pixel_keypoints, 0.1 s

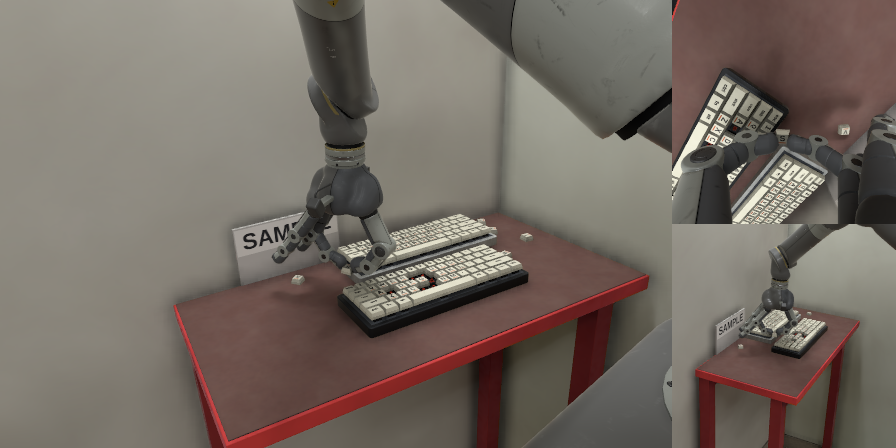R 19 69 833, 3 91 41, -85 -19 49, 9, tips 0 -19 158, 30 116 165, 0 14 160, -30 111 168. Camera 443, -8 -92 -38

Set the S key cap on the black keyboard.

R514461493521567495513560495t500502499i500502498m500497498r500506495
